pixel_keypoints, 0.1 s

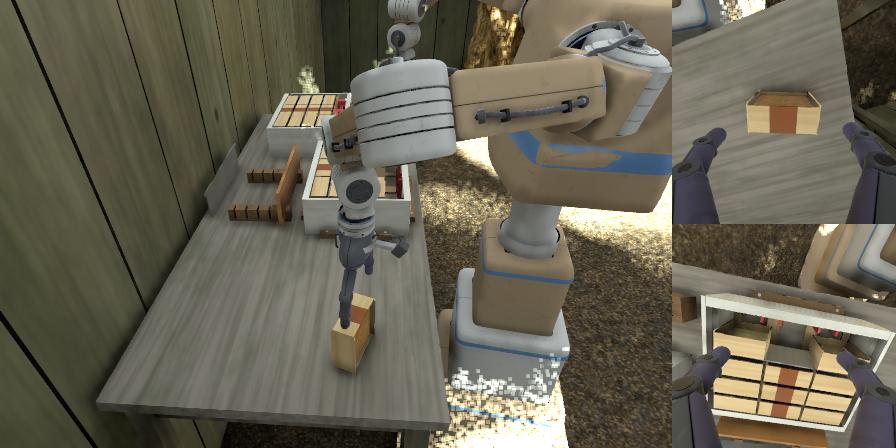R 181 -284 1225, 4 81 59, 6 58 -81, 111, tips 0 -64 147, 0 63 147. L 40 125 783, 5 81 59, -35 56 -75, 121, tips 0 69 146, 0 -69 146. Base. Camera 728, -4 -81 -58

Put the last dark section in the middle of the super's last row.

R564287501558338498566363503t500500500i500500500 L521543523507656527534582516t500500500i500500500 B500500500
